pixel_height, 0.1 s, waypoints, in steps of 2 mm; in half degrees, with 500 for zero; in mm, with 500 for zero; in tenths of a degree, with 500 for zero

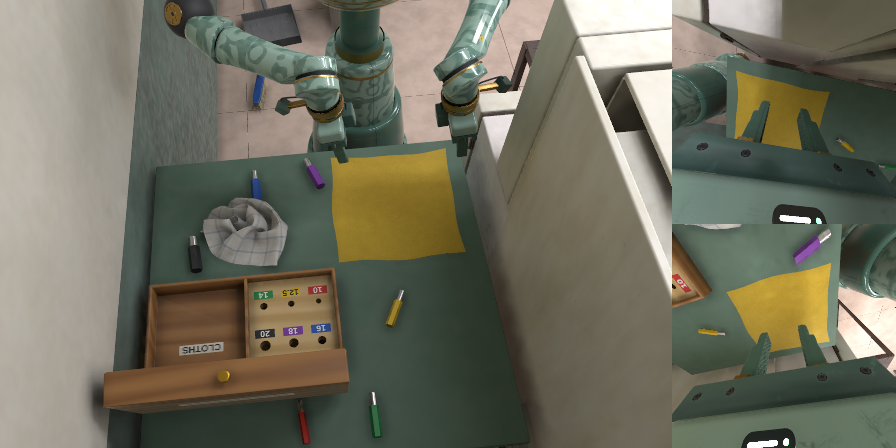R -10 1008 754, 20 98 1, -6 0 100, 40. L 230 1015 772, 15 99 2, 6 1 -100, 40. Base. Camera 2086, -2 87 50, 100 2 0

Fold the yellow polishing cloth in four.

R341153530 L458146526500499501500 B500500501
